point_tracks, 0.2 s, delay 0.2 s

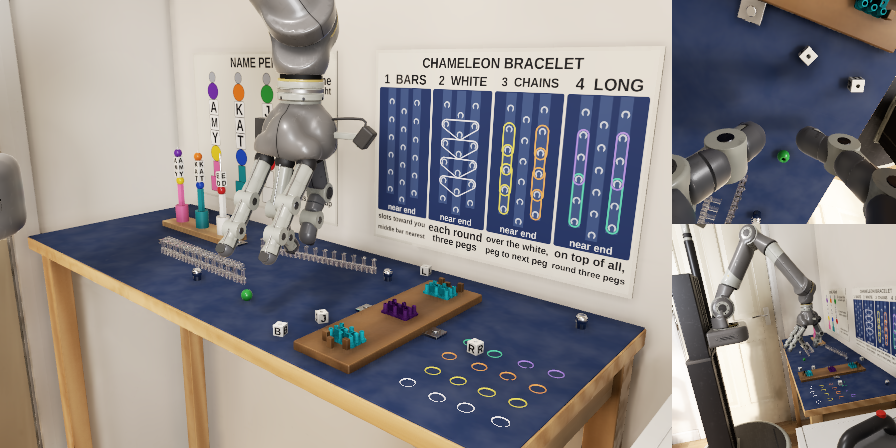R -50 14 820, -3 96 26, -44 23 -87, 22, tips 0 -26 175, 30 124 157, 0 19 177, -30 123 159. Base. Camera 336, 0 -97 -26
0: (298.7, 144.1, 0.788)
1: (305.1, 229.4, 0.838)
2: (289.7, 236.9, 0.802)
3: (0.000, -0.026, 0.175)
4: (0.030, 0.124, 0.157)
5: (0.000, 0.019, 0.177)
6: (-0.030, 0.123, 0.159)
base: (0.000, 0.000, 0.000)

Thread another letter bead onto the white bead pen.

0: (315.9, 171.8, 0.761)
1: (331.3, 259.8, 0.805)
2: (301.6, 266.1, 0.780)
3: (0.000, -0.026, 0.176)
4: (0.030, 0.125, 0.157)
5: (0.000, 0.023, 0.178)
6: (-0.030, 0.126, 0.156)
